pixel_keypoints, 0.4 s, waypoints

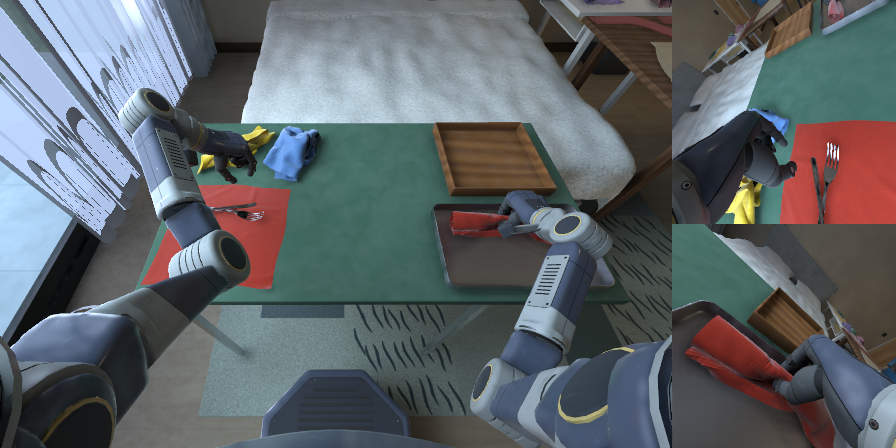R 419 -13 757, 5 34 94, 0 -94 34, 0, tips 16 35 124, 23 49 125, 4 49 125, -13 47 122, -27 49 109. L -229 -117 729, 0 56 83, -85 44 -29, 14, tips 15 -26 124, 15 -68 125, 6 -44 74, -10 -40 66, -22 -39 59. Base. Head 0 57. Camera 1452, 0 -56 -83

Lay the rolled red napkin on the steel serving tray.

R692473499664500506662488503t503530487i496484492m501491495r500499500l500501500 L390368500398432498413421501t500500500i500500500m500500500r500500500l500499499 B500500500
